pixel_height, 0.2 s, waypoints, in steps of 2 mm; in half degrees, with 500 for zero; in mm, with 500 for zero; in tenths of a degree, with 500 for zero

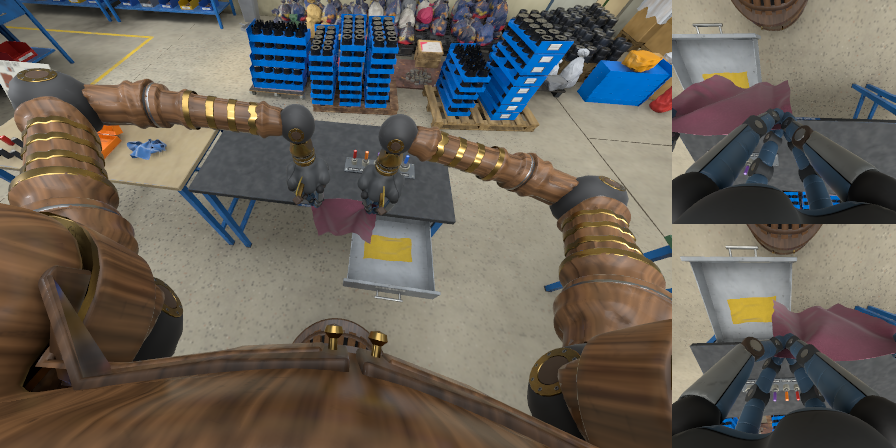R 122 606 417, -5 100 1, -60 -3 80, 1, tips 0 -8 180, 10 0 184, 0 13 181, -11 3 181. L -72 605 446, 5 100 -1, -80 4 -60, 0, tips 0 6 182, 13 0 184, -1 -12 184, -12 -4 181. Base. Camera 1742, 0 86 50, 100 0 0

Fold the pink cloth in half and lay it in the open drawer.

R382208559500500500499t500517489i470500482m500474484r527497483 L324200561500500500500t500479489i469500480m500532481r526504484 B500500500
